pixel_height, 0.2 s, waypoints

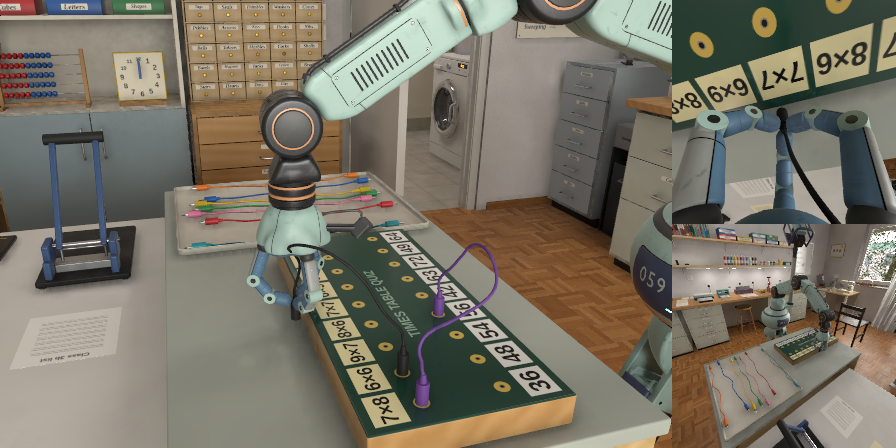R -56 388 681, 0 100 1, -50 0 -87, 9, tips 0 -13 131, 10 6 131, -10 6 131. Base. Camera 436, 0 37 93, 100 0 0

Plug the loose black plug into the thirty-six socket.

R287304049500498500491t500504498i496497498m504497498
